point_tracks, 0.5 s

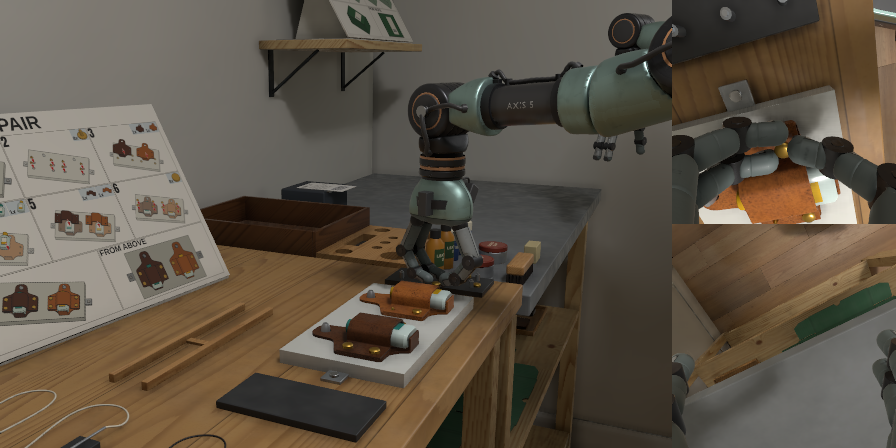R 585 -151 1432, 1 97 22, -78 14 -62, 126, tips 0 -75 146, 12 74 147, -12 74 147. L 140 82 951, 1 97 23, 72 15 -68, 2, tips 0 11 130, 12 -6 130, -12 -11 132. Base. Camera 326, 0 -97 -22
0: (626.4, 89.6, 1.405)
1: (639.4, 146.5, 1.477)
2: (602.0, 152.2, 1.387)
3: (0.000, -0.075, 0.146)
4: (0.012, 0.074, 0.147)
5: (-0.012, 0.074, 0.147)
10: (440.3, 196.3, 0.924)
11: (444.6, 284.9, 0.944)
12: (431.2, 281.4, 0.959)
13: (0.000, 0.011, 0.130)
14: (0.012, -0.006, 0.130)
15: (-0.012, -0.011, 0.132)
base: (0.000, 0.000, 0.000)

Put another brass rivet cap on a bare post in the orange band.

0: (626.4, 89.7, 1.406)
1: (639.4, 146.6, 1.477)
2: (601.9, 152.3, 1.387)
10: (441.1, 205.1, 0.927)
11: (444.6, 293.0, 0.947)
12: (432.6, 289.8, 0.961)
13: (0.000, 0.009, 0.129)
14: (0.012, -0.006, 0.129)
15: (-0.012, -0.008, 0.130)
